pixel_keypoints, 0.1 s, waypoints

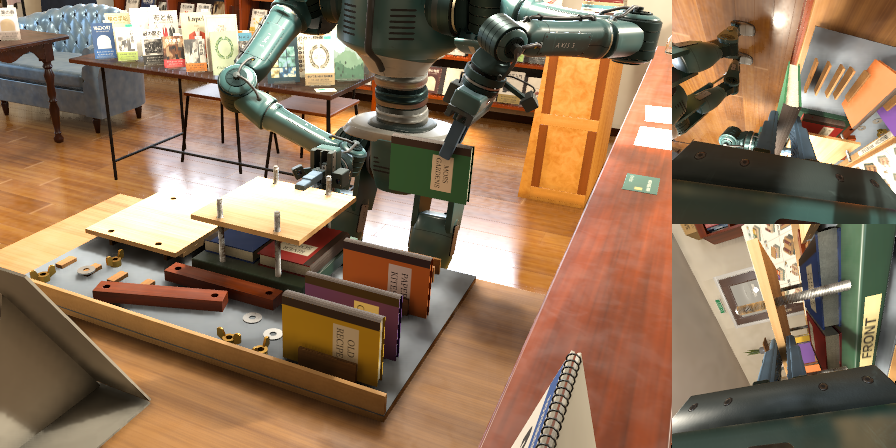R -63 -62 1299, -44 36 -82, -2 91 41, 9. L 197 -130 1203, -31 78 54, -47 37 -80, 18. Base. Camera 603, 2 -91 -42

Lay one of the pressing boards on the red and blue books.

R495444510466466513466481510 L641295501610389506613385495 B500500500
